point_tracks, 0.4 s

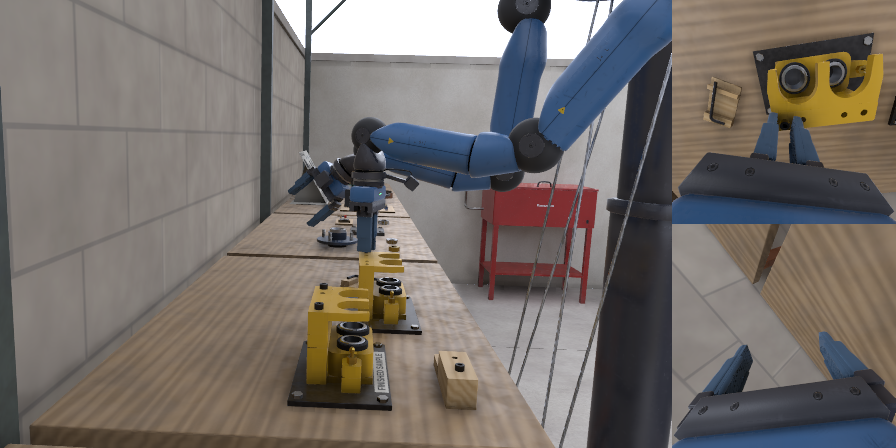R -83 -46 1485, -73 60 33, 48 79 -37, 94. L 63 43 1203, -2 99 15, -35 13 -93, 20. Base. Camera 348, 3 -99 -15
0: (336.9, 175.6, 1.446)
1: (292.5, 187.9, 1.507)
2: (313.1, 222.7, 1.464)
10: (367.5, 186.0, 1.185)
11: (362.6, 245.5, 1.184)
12: (368.4, 242.3, 1.221)
base: (0.000, 0.000, 0.000)

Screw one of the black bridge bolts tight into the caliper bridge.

10: (367.1, 186.1, 1.186)
11: (370.5, 245.6, 1.186)
12: (360.2, 242.3, 1.221)
